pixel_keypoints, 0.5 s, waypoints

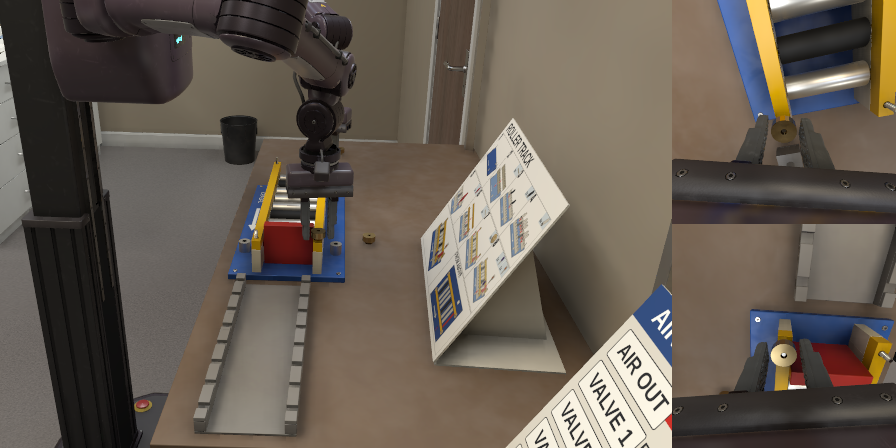R -31 13 1155, -3 91 42, -99 3 -15, 32. L -27 -152 1515, -3 91 42, -95 -15 26, 32. Base. Camera 573, 3 -91 -42

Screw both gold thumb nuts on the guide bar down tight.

R483414501487501516476518484 L489325500479405485495397516 B499500500
